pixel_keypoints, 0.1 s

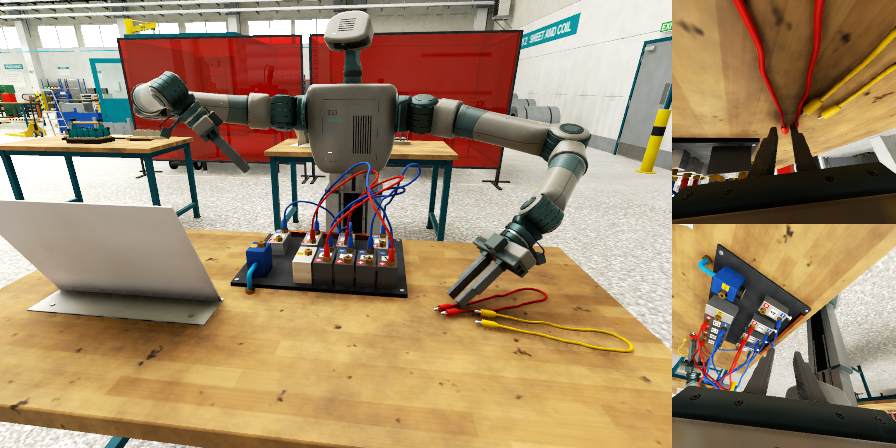R -262 -165 1007, 59 65 48, -35 -33 88, 34. L 274 162 797, -71 71 2, 32 34 -89, 23. Base. Camera 1327, 0 -93 -36

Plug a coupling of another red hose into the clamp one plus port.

R376364500409415500406409500 L657557504625621505613606505 B500500500
